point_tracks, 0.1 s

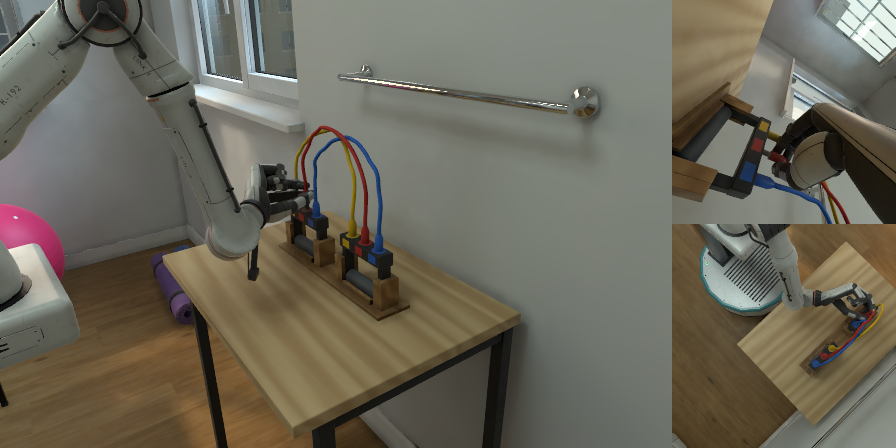R -75 -73 1172, 78 -22 59, -62 -41 67, 7, tips 21 49 177, 34 79 178, 10 77 178, -14 61 80, -31 60 72. Base. Camera 550, -4 -92 -39
0: (258.4, 201.7, 1.102)
1: (306.4, 193.8, 1.163)
2: (299.6, 189.4, 1.182)
3: (0.021, 0.049, 0.177)
4: (0.034, 0.079, 0.178)
5: (0.010, 0.077, 0.178)
6: (-0.014, 0.061, 0.080)
7: (-0.031, 0.060, 0.072)
base: (0.000, 0.000, 0.000)

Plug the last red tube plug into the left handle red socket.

0: (258.9, 203.2, 1.104)
1: (305.9, 193.7, 1.167)
2: (300.9, 190.5, 1.180)
3: (0.026, 0.084, 0.163)
4: (0.030, 0.062, 0.172)
5: (0.008, 0.061, 0.170)
6: (-0.014, 0.061, 0.079)
